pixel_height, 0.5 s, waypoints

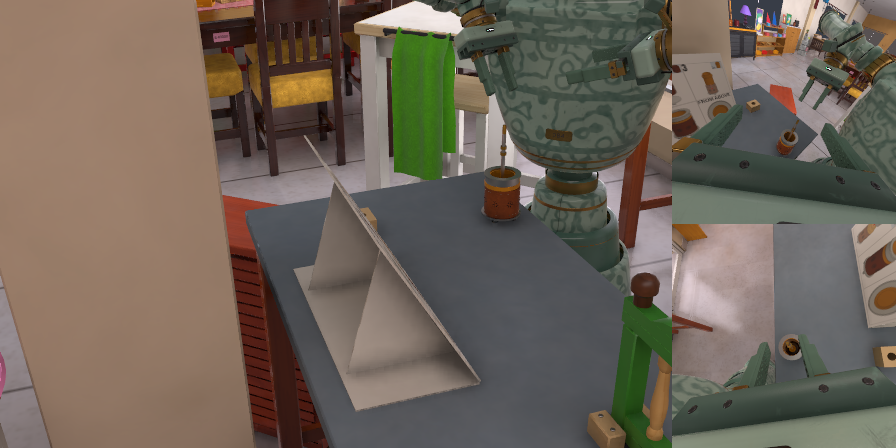R 292 476 1473, 24 81 -53, -91 0 -41, 40. L 399 389 1286, -77 31 56, 58 -4 81, 110. Base. Camera 751, -3 46 89, 100 6 0

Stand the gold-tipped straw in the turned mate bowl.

R500079288500500500500 L587065363500500500500 B500500500
